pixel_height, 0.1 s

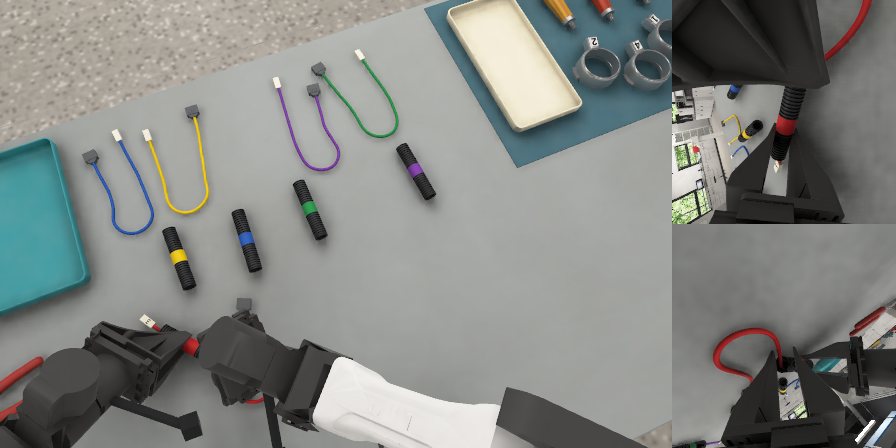R -147 742 35, -63 75 22, -72 -44 -54, 24. L -210 740 80, 33 65 69, -30 76 -57, 20. Camera 760, 1 94 33, 100 -1 0

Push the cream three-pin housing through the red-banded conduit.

R226375019500500499501 L182342020500500500495
